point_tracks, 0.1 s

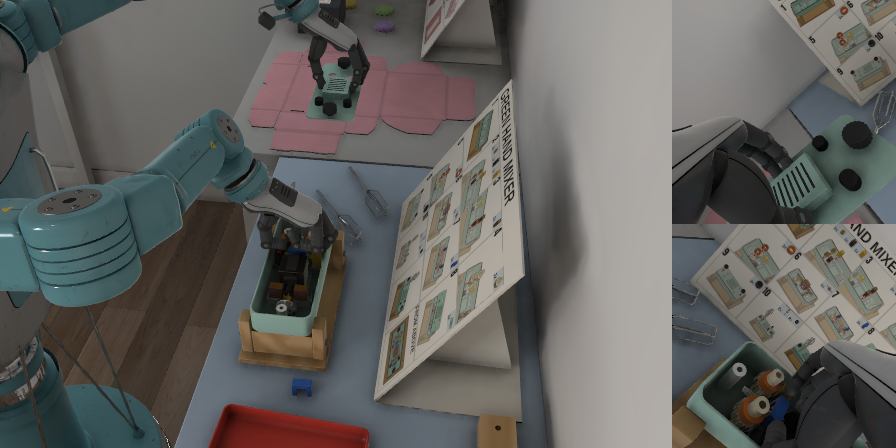R -57 42 999, 0 75 66, 99 10 -11, 18, tips 17 24 106, 17 70 107, 6 44 74. L 2 -261 1257, 2 78 63, -99 -8 13, 41, tips 15 -19 124, 23 -75 125, 6 -76 125. Base. Camera 768, -1 -76 -65
0: (292.9, 187.6, 0.920)
1: (283.9, 250.3, 1.001)
2: (309.1, 252.9, 0.997)
3: (0.017, 0.024, 0.106)
4: (0.017, 0.070, 0.107)
5: (0.006, 0.044, 0.074)
10: (334.7, 19.8, 1.181)
11: (319.9, 81.4, 1.261)
12: (352.6, 83.0, 1.253)
13: (0.015, -0.019, 0.124)
14: (0.023, -0.075, 0.125)
15: (0.006, -0.076, 0.125)
base: (0.000, 0.000, 0.000)

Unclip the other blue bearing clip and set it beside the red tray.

0: (293.0, 189.9, 0.922)
1: (284.4, 252.5, 1.003)
2: (309.0, 255.0, 0.999)
3: (0.017, 0.025, 0.107)
4: (0.017, 0.069, 0.108)
10: (335.0, 20.0, 1.181)
11: (324.0, 81.7, 1.260)
12: (349.0, 83.0, 1.254)
13: (0.018, -0.058, 0.110)
14: (0.022, -0.055, 0.120)
15: (0.005, -0.056, 0.118)
